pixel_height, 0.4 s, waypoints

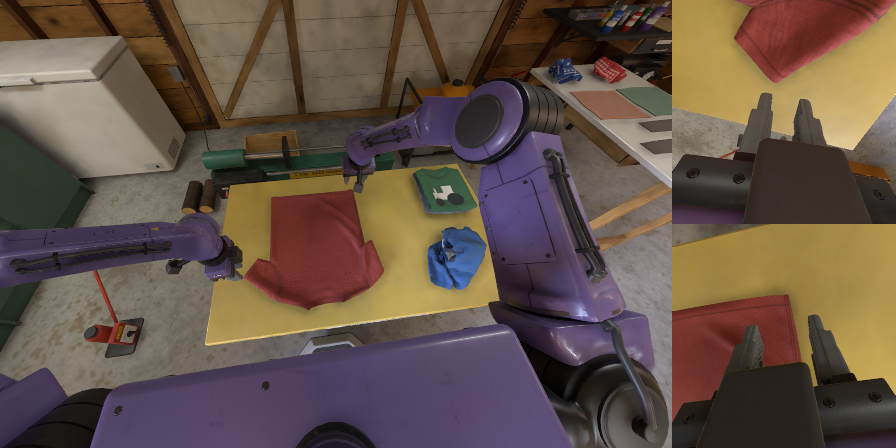R 64 574 546, -4 94 33, 99 0 12, 47. L -276 597 219, 1 100 2, 23 2 -97, 25. Base. Head -8 58. Camera 687, 0 85 53, 100 0 0

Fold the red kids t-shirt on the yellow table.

R354179101495500499497 L281262111509447498505
